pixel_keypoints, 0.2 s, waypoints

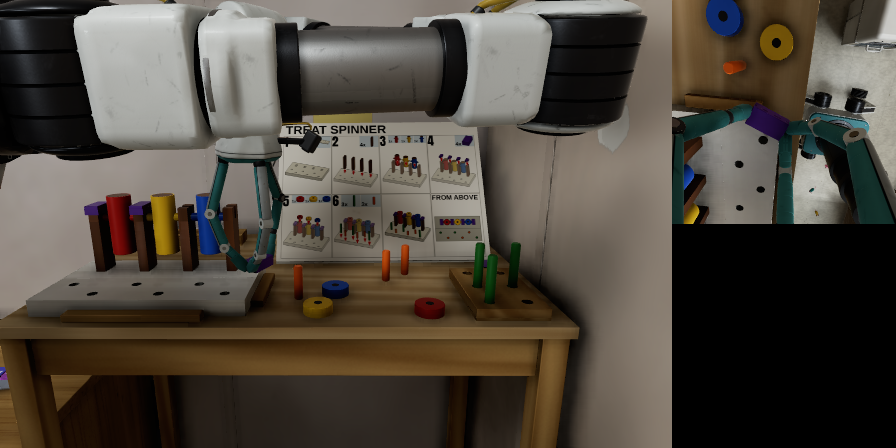R -120 54 625, -4 96 27, -43 23 -87, 26, tips 0 -45 201, 6 5 199, -5 5 200. Camera 287, -1 -97 -24

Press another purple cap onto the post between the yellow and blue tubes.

R399388520403509513391518534t500526496i493482494m506481494
